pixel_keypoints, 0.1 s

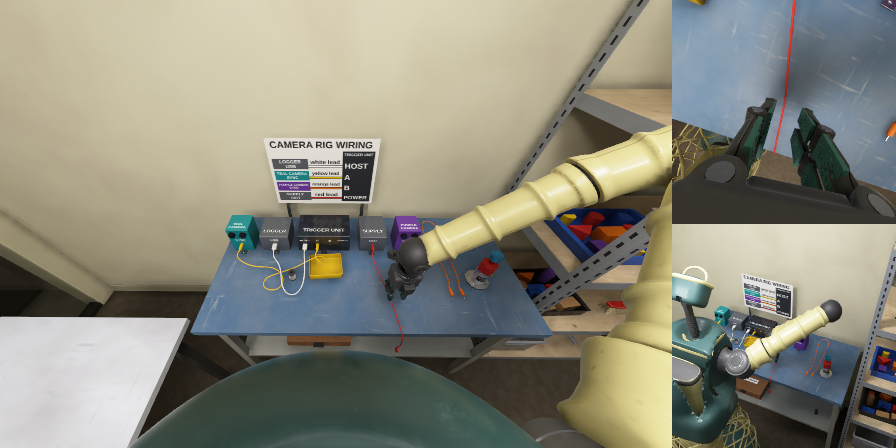R 197 221 738, -1 62 78, 100 -6 6, 32. Base. Camera 781, 0 -70 -72

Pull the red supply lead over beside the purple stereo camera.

R573598484556623481571620483 B500500500
